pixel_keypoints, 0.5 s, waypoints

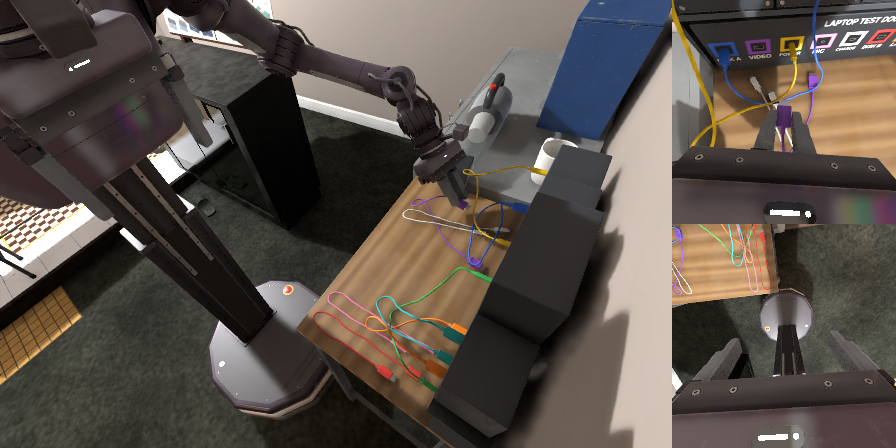R -184 -57 318, 15 62 77, -61 67 -42, 110. L 284 -61 736, 53 82 23, -75 58 -31, 18. Base. Camera 676, -16 -62 -77

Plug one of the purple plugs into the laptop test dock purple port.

R218226497 L632422474656488483660476484 B500500500
